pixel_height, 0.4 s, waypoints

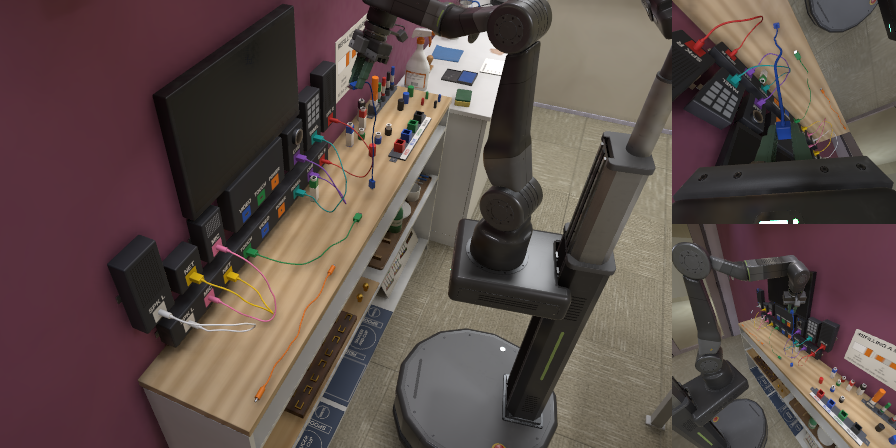R 55 695 1326, -35 91 -24, 57 0 -82, 19. Base. Camera 1113, 0 67 74, 100 0 0

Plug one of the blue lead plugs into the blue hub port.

R328133330500511500481 B500500500
